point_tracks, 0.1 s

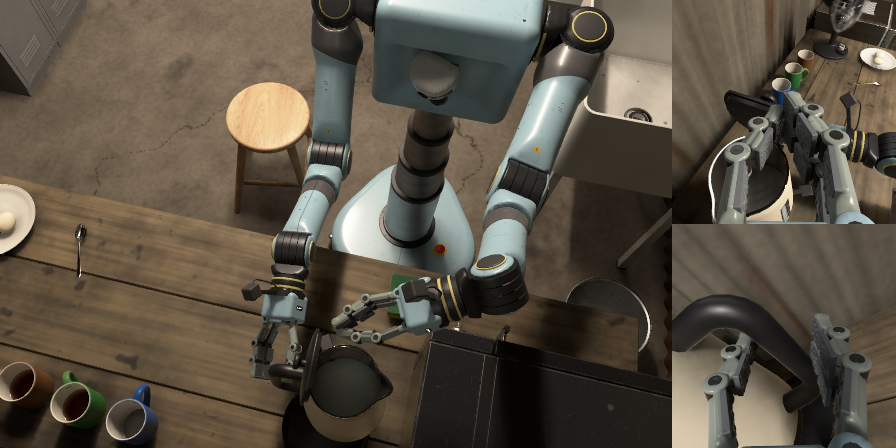R -110 267 1033, -13 95 -27, -83 4 55, 47. L 9 153 851, -92 30 24, -18 -89 43, 0. Camera 2104, 0 -44 -90
0: (283.4, 307.3, 1.065)
1: (287.6, 376.8, 1.015)
2: (258.2, 372.9, 1.051)
10: (420.5, 305.8, 0.822)
11: (340.1, 321.6, 0.855)
12: (342.6, 334.8, 0.847)

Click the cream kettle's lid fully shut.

0: (283.1, 306.0, 1.064)
1: (286.1, 375.2, 1.012)
2: (259.8, 372.2, 1.049)
10: (389.2, 307.5, 0.824)
11: (310.3, 325.7, 0.855)
12: (313.0, 338.8, 0.846)
